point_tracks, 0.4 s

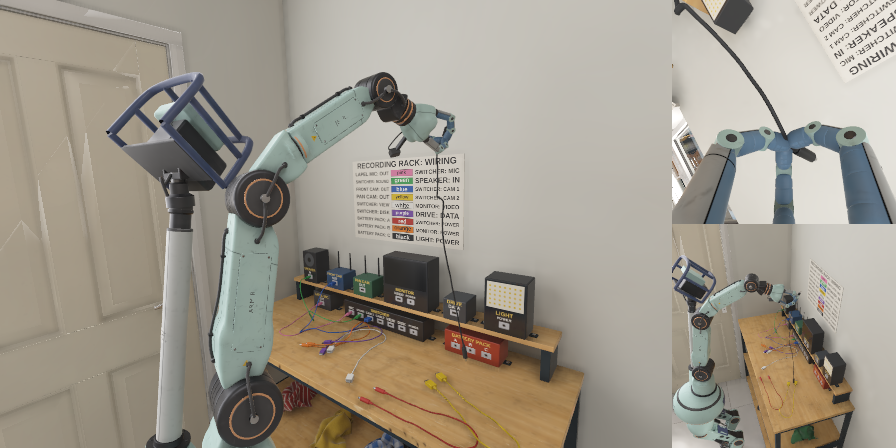R 284 -210 865, 79 29 54, 2 -89 45, 0, tips 0 -1 131, 10 7 131, -7 4 131. Base. Camera 628, -5 -99 -15
0: (414.4, 119.6, 0.801)
1: (446.2, 144.0, 0.861)
2: (445.2, 137.9, 0.870)
3: (0.000, -0.001, 0.131)
4: (0.010, 0.007, 0.131)
5: (-0.007, 0.004, 0.131)
base: (0.000, 0.000, 0.000)

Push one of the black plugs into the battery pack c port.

0: (411.2, 121.9, 0.814)
1: (442.3, 145.9, 0.875)
2: (441.4, 139.4, 0.884)
3: (0.000, 0.010, 0.122)
4: (-0.006, -0.003, 0.119)
5: (0.006, -0.003, 0.119)
